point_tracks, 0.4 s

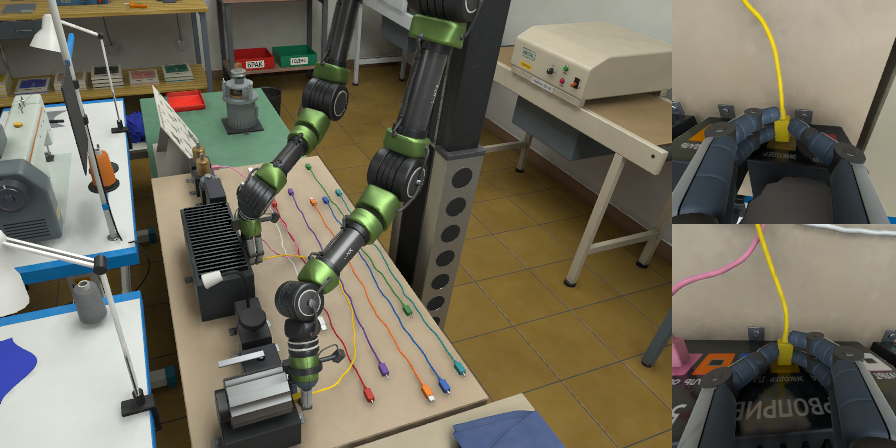R -234 94 1417, -3 87 49, 49 44 -75, 8, tips 0 -13 144, 12 13 146, -12 13 147. L -74 359 1079, -10 75 66, 26 66 -71, 8, tips 0 12 144, 12 -12 146, -12 -14 146. Base. Camera 1768, 4 -82 -58
0: (247.7, 219.1, 1.359)
1: (248.3, 254.8, 1.428)
2: (252.0, 259.8, 1.407)
3: (0.000, -0.013, 0.144)
4: (0.012, 0.013, 0.146)
5: (-0.012, 0.013, 0.147)
10: (303.1, 361.9, 0.999)
11: (301.1, 400.3, 1.069)
12: (298.2, 388.5, 1.088)
13: (0.000, 0.012, 0.144)
14: (0.012, -0.012, 0.146)
15: (-0.012, -0.014, 0.146)
base: (0.000, 0.000, 0.000)

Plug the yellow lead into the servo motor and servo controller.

0: (245.9, 218.9, 1.355)
1: (246.5, 255.6, 1.420)
2: (249.1, 259.1, 1.405)
3: (0.000, 0.005, 0.135)
4: (0.012, -0.003, 0.139)
5: (-0.012, -0.004, 0.139)
10: (301.1, 361.7, 0.997)
11: (297.9, 398.9, 1.069)
12: (295.9, 390.4, 1.083)
13: (0.000, -0.006, 0.136)
14: (0.012, 0.003, 0.140)
15: (-0.012, 0.002, 0.139)
